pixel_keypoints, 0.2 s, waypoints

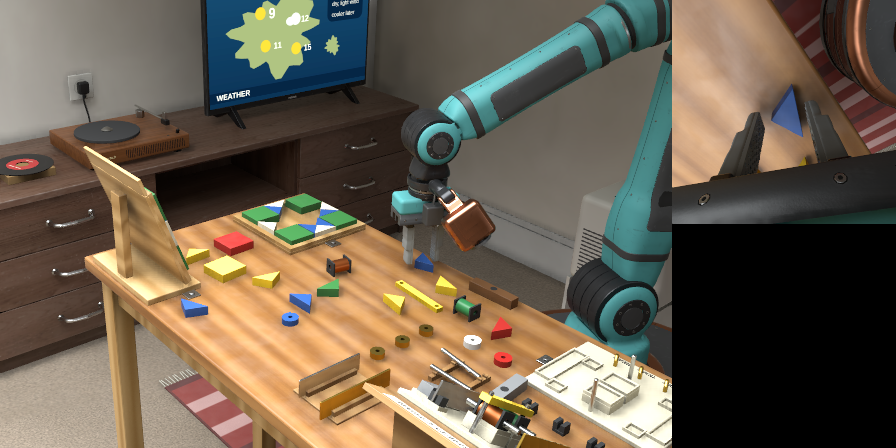R 154 56 1507, -3 91 42, 96 -10 27, 41. Base. Camera 702, 3 -91 -42

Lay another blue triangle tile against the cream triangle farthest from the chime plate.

R590453500575546502593543498 B500500500
